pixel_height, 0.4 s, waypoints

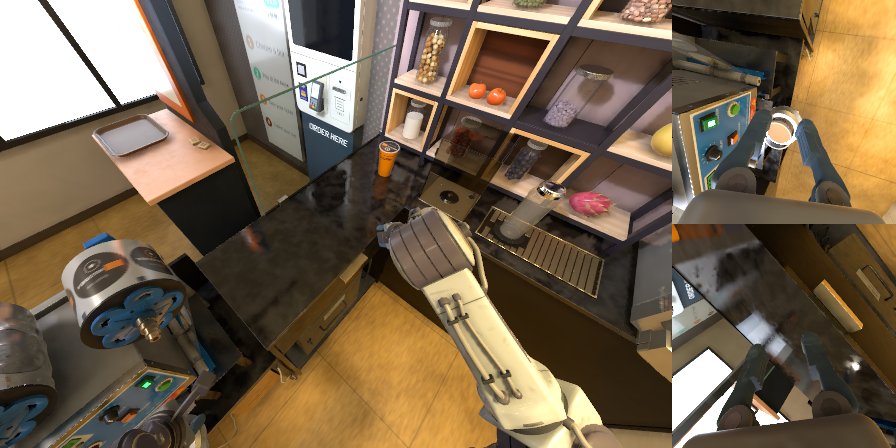R 148 598 423, -23 80 56, 15 59 -79, 35. L -268 551 -10, -12 95 29, 64 30 -71, 26. Base. Camera 958, 0 79 62, 100 0 0

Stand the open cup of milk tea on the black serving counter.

R367262209550475499500 L174423333525449493500 B500500500
